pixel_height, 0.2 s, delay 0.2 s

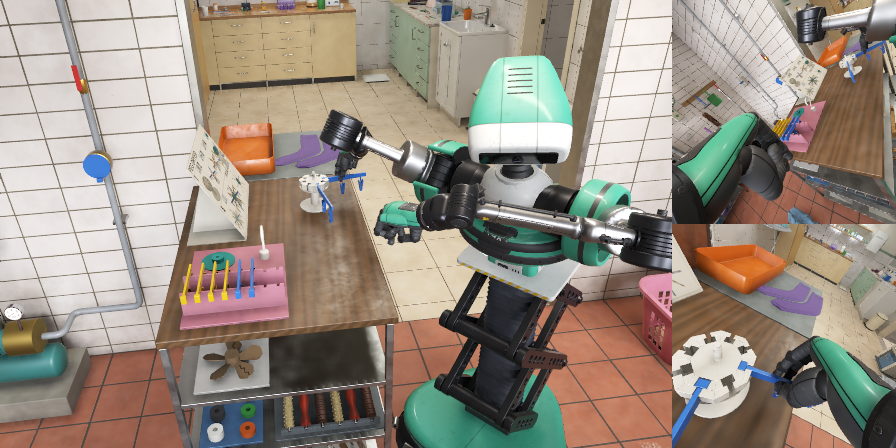R -14 811 1772, -28 96 0, -18 -5 98, 0, tips 14 39 124, 24 53 125, 5 55 125, -10 43 56, -22 42 51. L 97 601 980, -26 93 25, 69 36 -63, 0, tips 21 -44 80, 17 -48 124, 6 -44 74, -10 -40 66, -22 -39 60. Base. Camera 907, -2 49 87, 100 4 0

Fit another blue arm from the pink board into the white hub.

R340180095499544500499t504525489i496487494m500486493r500499500l500500500 L391240305500500500500t500500500i500499500m500501500r500500500l500500500 B500500500
